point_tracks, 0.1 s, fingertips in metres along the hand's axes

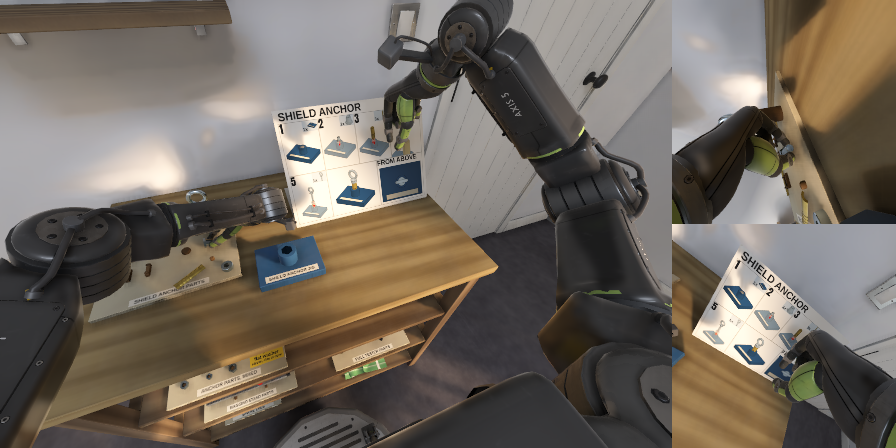R 120 -174 504, 0 71 71, -33 -67 67, 8, tips 15 30 124, 15 63 125, 6 44 75, -10 40 66, -21 39 60. L -317 39 628, -68 71 18, 49 62 -61, 3, tips 15 -33 124, 16 -59 125, 6 -44 70, -10 -41 62, -21 -40 56. Base. Camera 497, 0 -70 -71
0: (405.0, 71.9, 0.419)
1: (396.7, 141.7, 0.495)
2: (389.9, 135.6, 0.514)
3 thumb: (0.015, 0.030, 0.124)
4 index: (0.015, 0.063, 0.125)
5 middle: (0.006, 0.044, 0.075)
6 ring: (-0.010, 0.040, 0.066)
7 little: (-0.021, 0.039, 0.060)
10: (240.1, 204.3, 0.607)
11: (212.3, 241.2, 0.621)
12: (210.6, 235.3, 0.635)
13 thumb: (0.015, -0.033, 0.124)
14 index: (0.016, -0.059, 0.125)
15 middle: (0.006, -0.044, 0.070)
16 ring: (-0.010, -0.041, 0.062)
17 little: (-0.021, -0.040, 0.056)
base: (0.000, 0.000, 0.000)

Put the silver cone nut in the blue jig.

0: (404.9, 71.9, 0.419)
1: (396.5, 141.6, 0.495)
2: (389.8, 135.6, 0.513)
5 middle: (0.006, 0.044, 0.074)
6 ring: (-0.010, 0.040, 0.067)
7 little: (-0.021, 0.039, 0.059)
10: (239.6, 203.2, 0.605)
11: (211.6, 239.8, 0.620)
12: (210.1, 234.7, 0.632)
13 thumb: (0.016, -0.042, 0.121)
14 index: (0.017, -0.050, 0.123)
15 middle: (0.006, -0.044, 0.067)
16 ring: (-0.010, -0.041, 0.059)
17 little: (-0.020, -0.040, 0.055)
